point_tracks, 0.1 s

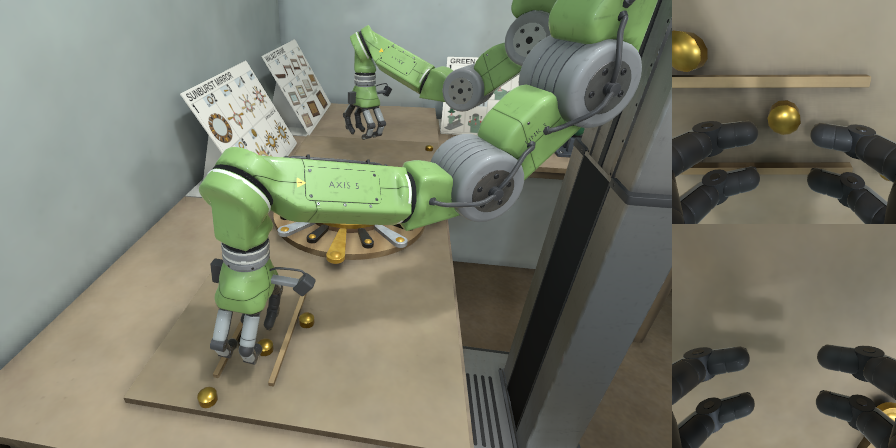R 81 -261 1219, 0 86 52, 52 44 -73, 44, tips 19 -30 131, 18 30 130, -18 30 131, -18 -30 130. L -126 170 609, -7 84 53, -20 51 -84, 34, tips 18 25 131, 18 -25 131, -18 -25 131, -18 25 131. Base. Camera 1304, 0 -85 -52
0: (363.6, 94.2, 1.157)
1: (356.3, 132.3, 1.243)
2: (368.5, 138.4, 1.196)
3: (0.019, -0.030, 0.131)
4: (0.018, 0.030, 0.130)
5: (-0.018, 0.030, 0.131)
6: (-0.018, -0.030, 0.130)
10: (246.6, 274.9, 0.545)
11: (243.3, 351.7, 0.586)
12: (256.9, 324.6, 0.631)
13: (0.018, 0.025, 0.131)
14: (0.018, -0.025, 0.131)
15: (-0.018, -0.025, 0.131)
16: (-0.018, 0.025, 0.131)
base: (0.000, 0.000, 0.000)

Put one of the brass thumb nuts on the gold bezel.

3: (0.018, -0.030, 0.130)
5: (-0.018, 0.031, 0.131)
10: (248.0, 281.8, 0.551)
11: (244.7, 357.3, 0.592)
12: (258.0, 330.1, 0.637)
15: (-0.018, -0.024, 0.131)
16: (-0.018, 0.024, 0.131)
